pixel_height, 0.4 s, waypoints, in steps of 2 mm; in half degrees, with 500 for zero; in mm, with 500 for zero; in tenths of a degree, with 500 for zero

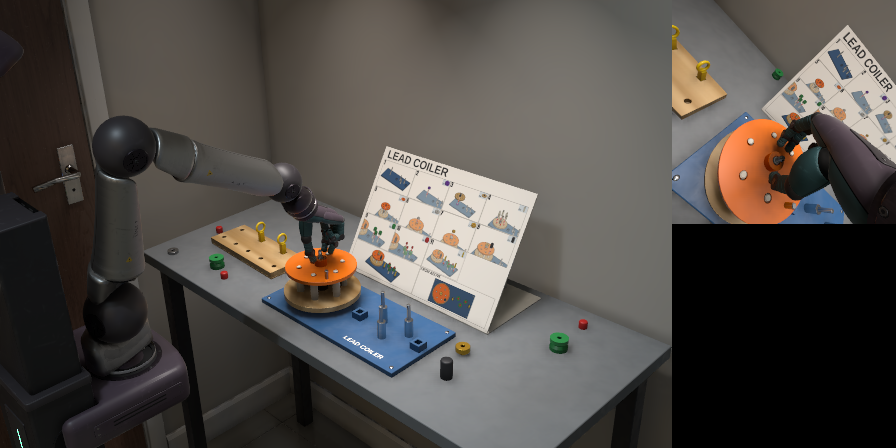R -71 806 1516, 3 100 -1, 59 0 81, 36, tips 15 21 124, 24 73 125, 6 73 125, -10 40 66, -21 39 60. Base. Camera 1733, -2 44 90, 100 5 0

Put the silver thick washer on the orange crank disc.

R319251463500500500525t500470500i494530500m499471459r500500500l500500500
